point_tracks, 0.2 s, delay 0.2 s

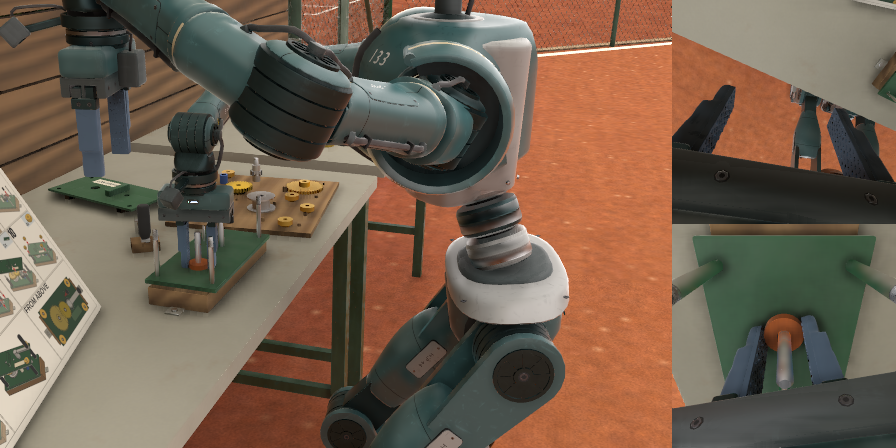R -221 57 1277, -2 93 36, -100 -4 3, 31. L -252 -78 877, -2 94 35, 6 -35 93, 80. Base. Camera 559, 2 -94 -35
0: (194.7, 187.7, 1.234)
1: (213.5, 259.1, 1.276)
2: (182.1, 258.0, 1.278)
10: (97.2, 42.4, 0.835)
11: (121.0, 141.1, 0.924)
12: (91.3, 165.6, 0.831)
base: (0.000, 0.000, 0.000)

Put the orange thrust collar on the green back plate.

0: (194.7, 187.4, 1.234)
1: (218.1, 259.0, 1.276)
2: (177.4, 257.5, 1.278)
10: (97.1, 42.3, 0.835)
11: (121.0, 141.0, 0.924)
12: (91.3, 165.5, 0.831)
